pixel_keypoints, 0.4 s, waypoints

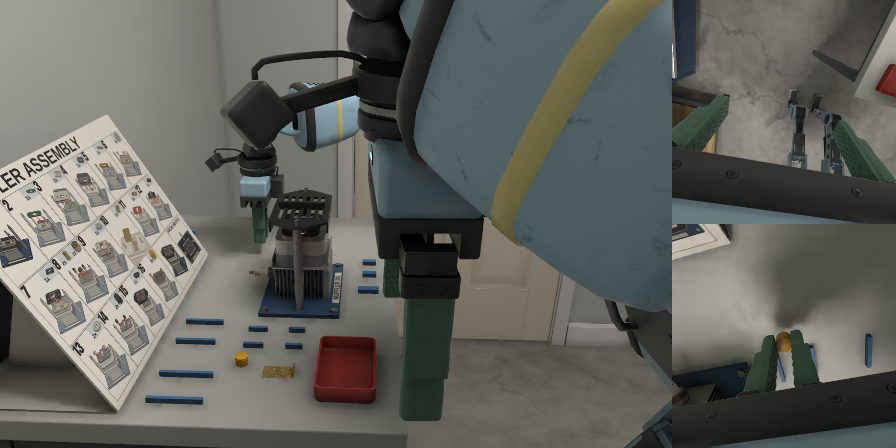R -140 18 1067, 0 92 39, 5 -39 92, 15. L 43 62 339, 0 92 39, 1 -39 92, 110. Base. Camera 471, 0 -92 -39

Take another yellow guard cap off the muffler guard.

R423439508424532514426526501 L582358499 B500500500
